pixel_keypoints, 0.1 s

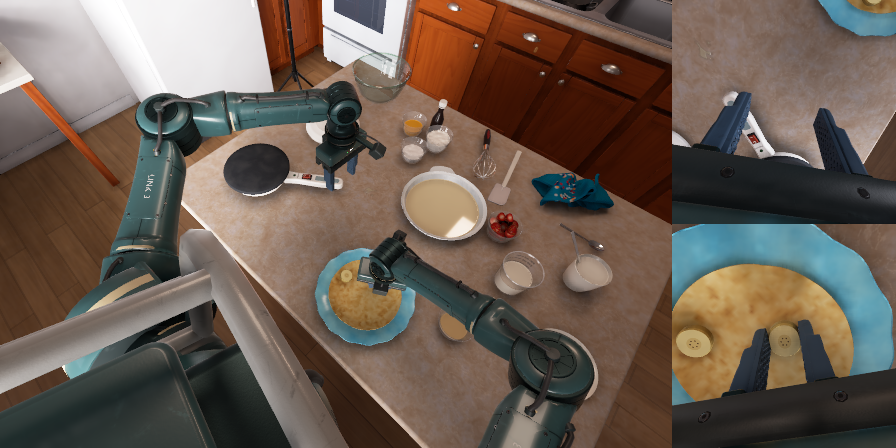R 109 153 825, 3 42 91, 97 20 -12, 28. L 12 -112 783, 0 53 85, -71 60 -37, 60. Base. Camera 811, 0 -53 -85

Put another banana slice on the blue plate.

R547569505531586505553594503 L505373500492443500515415500 B500500500
